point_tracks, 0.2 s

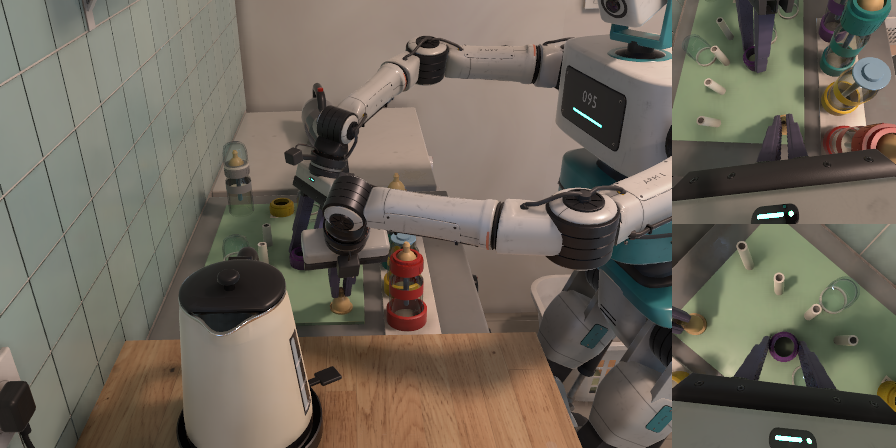R -63 59 1280, -25 92 29, -52 -38 77, 53. L 8 110 1132, -4 54 84, 99 -10 11, 10. Base. Camera 679, -4 -88 -47
0: (317.7, 195.3, 1.246)
1: (311.8, 261.4, 1.252)
2: (293.7, 245.6, 1.308)
10: (343.1, 252.2, 1.031)
11: (348.4, 286.2, 1.133)
12: (331.1, 288.1, 1.130)
base: (0.000, 0.000, 0.000)

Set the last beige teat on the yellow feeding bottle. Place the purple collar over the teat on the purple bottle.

0: (317.7, 194.4, 1.245)
1: (310.9, 259.8, 1.254)
2: (294.5, 245.5, 1.305)
10: (343.2, 251.1, 1.030)
11: (347.6, 285.3, 1.133)
12: (331.8, 287.1, 1.129)
